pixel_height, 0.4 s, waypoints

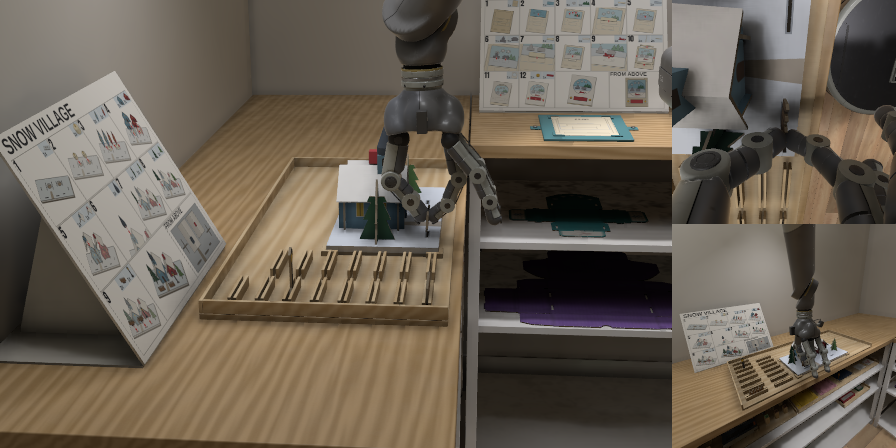R 122 465 1512, 3 100 -6, 99 -4 -12, 0, tips 0 -10 175, 30 94 176, 0 9 177, -30 95 176. Base. Camera 531, -1 31 95, 100 2 0

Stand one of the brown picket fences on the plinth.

R426210061500500500500t500526485i500500500m500459472r500499500 B501500500
